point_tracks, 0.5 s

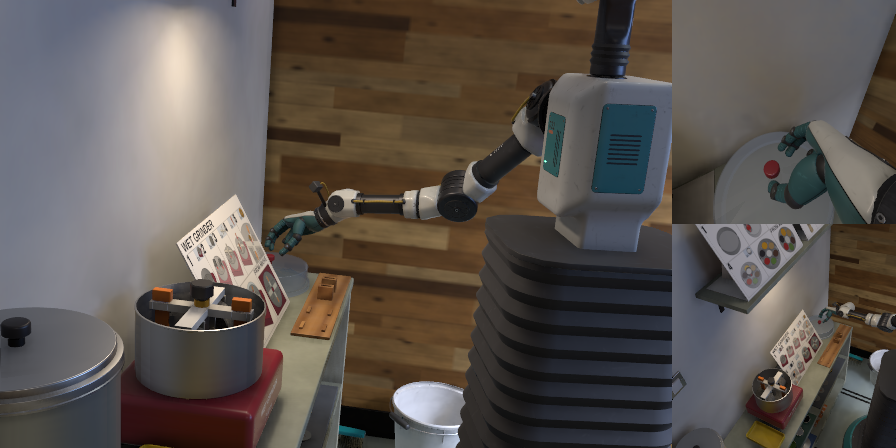R -157 63 1949, -59 78 -20, -61 -26 75, 44, tips 15 17 124, 24 76 125, 6 76 125, -10 40 66, -21 39 60. Base. Camera 692, 8 -96 -27
0: (302.9, 211.5, 1.973)
1: (282.6, 250.2, 1.925)
2: (269.3, 243.3, 1.973)
3: (0.015, 0.017, 0.124)
4: (0.024, 0.076, 0.125)
5: (0.006, 0.076, 0.125)
6: (-0.010, 0.040, 0.066)
7: (-0.021, 0.039, 0.060)
base: (0.000, 0.000, 0.000)

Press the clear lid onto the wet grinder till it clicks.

0: (296.5, 219.8, 1.967)
1: (275.9, 258.9, 1.919)
2: (262.8, 251.8, 1.967)
